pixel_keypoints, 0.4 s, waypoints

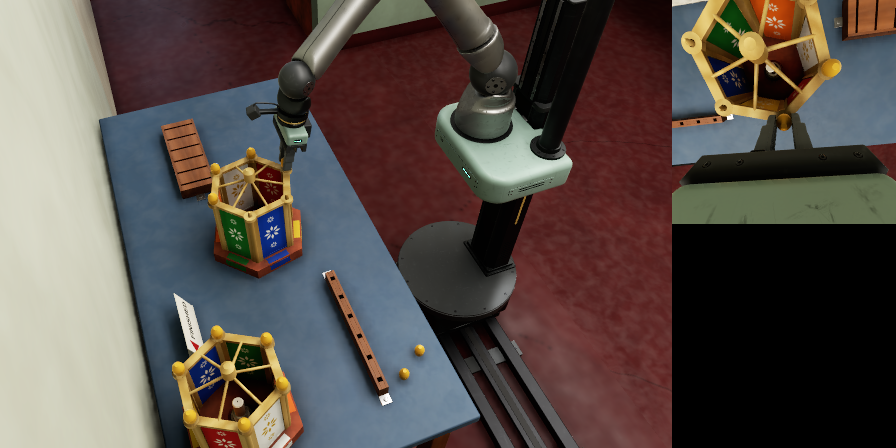R -118 -147 1405, -17 68 72, -33 -72 61, 21. Camera 1202, 0 -64 -76

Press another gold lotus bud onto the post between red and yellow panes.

R455349506450414510449405501
